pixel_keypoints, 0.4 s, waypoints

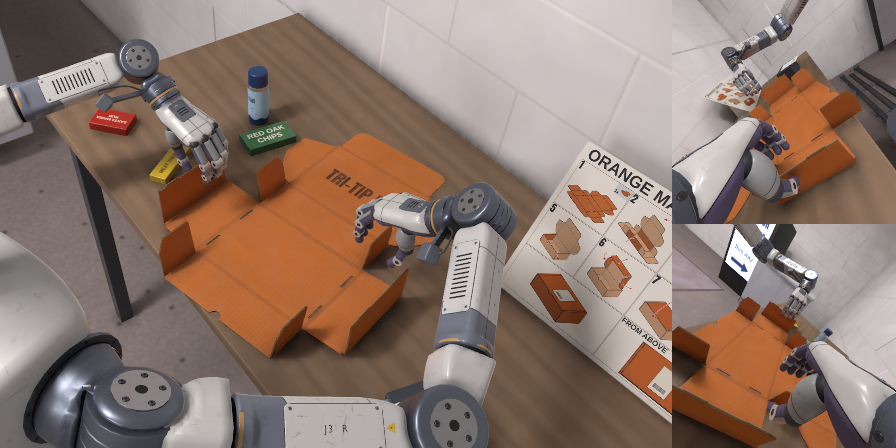R 69 39 1130, -28 57 77, -74 -64 21, 52, tips 15 14 124, 21 80 125, 4 83 125, -13 85 122, -28 86 109. L -257 -97 1280, 12 78 62, -77 -32 55, 42, tips 15 -17 124, 21 -74 125, 4 -74 125, -13 -72 122, -28 -74 109. Base. Camera 1798, 7 -68 -73

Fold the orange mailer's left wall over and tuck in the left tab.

R564411573561503555537481558t500508500i500489500m500487500r500487500l500490500 L330345445348420450355425469t503466490i499522495m500514497r500503500l500503500 B500500500
